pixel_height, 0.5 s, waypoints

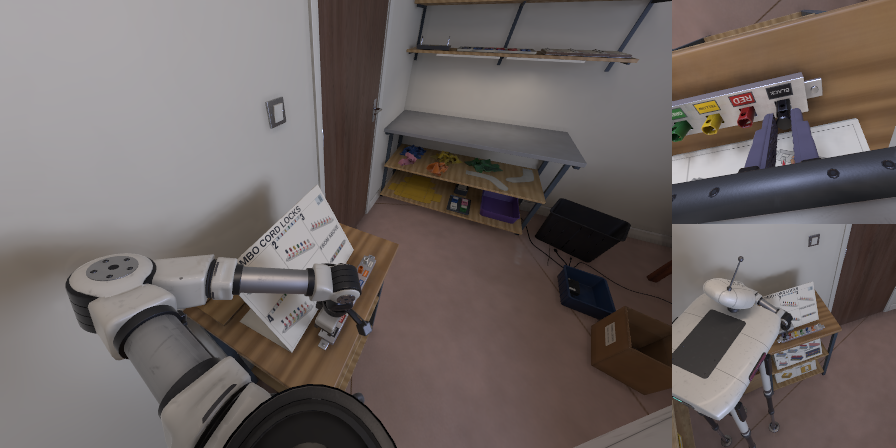R -19 623 289, -15 98 9, -47 0 -88, 17. Base. Camera 680, 0 66 75, 100 0 0

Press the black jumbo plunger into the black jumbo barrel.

R328324043501500500483 B500501499
